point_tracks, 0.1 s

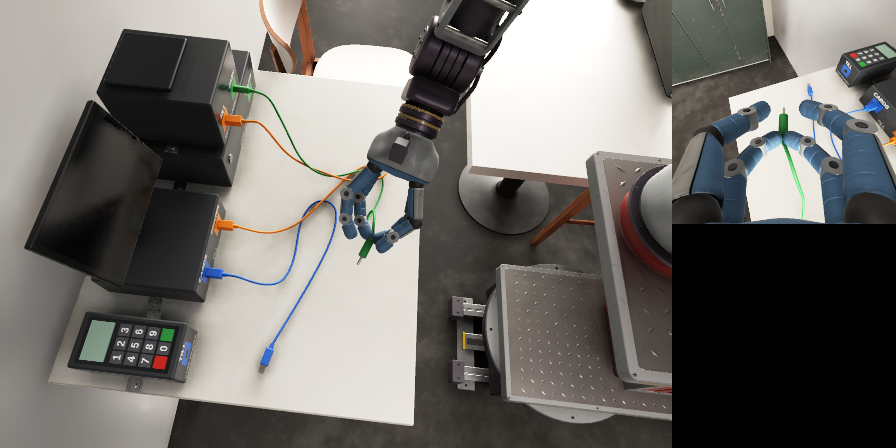R 49 14 612, -37 90 22, -90 -40 15, 28, tips 18 -21 147, 18 23 146, -18 6 146, -18 -10 147. Camera 759, 4 -41 -91
0: (404.4, 152.3, 0.585)
1: (385.7, 240.1, 0.608)
2: (354.3, 226.2, 0.615)
3: (0.018, -0.021, 0.147)
4: (0.018, 0.023, 0.146)
5: (-0.018, 0.006, 0.146)
6: (-0.018, -0.010, 0.147)

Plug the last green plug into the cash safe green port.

0: (422.4, 115.4, 0.572)
1: (392.3, 203.9, 0.596)
2: (362.4, 186.3, 0.606)
3: (0.018, -0.020, 0.147)
5: (-0.018, -0.008, 0.139)
6: (-0.018, 0.004, 0.141)
